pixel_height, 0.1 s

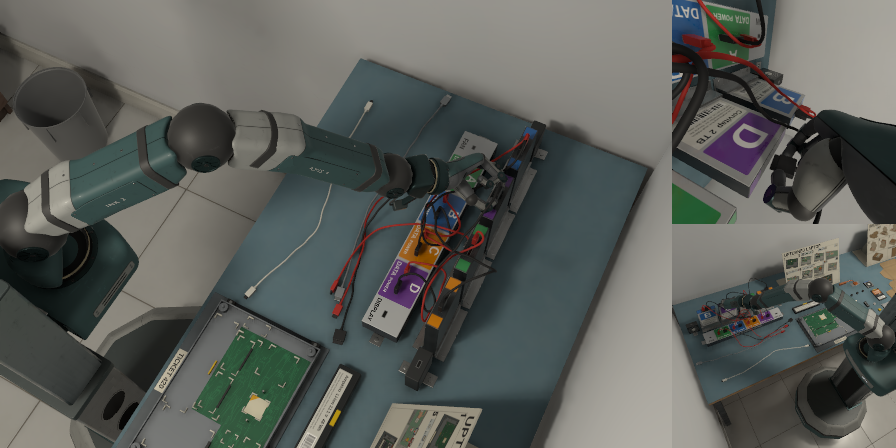R 215 1266 675, 76 48 -44, 48 3 88, 9, tips 18 30 107, 18 63 108, 6 45 63. Base. Camera 1431, -7 89 45, 100 7 0

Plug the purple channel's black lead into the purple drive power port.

R501197163500500500491t500505498i501495498m500500501 B500500500
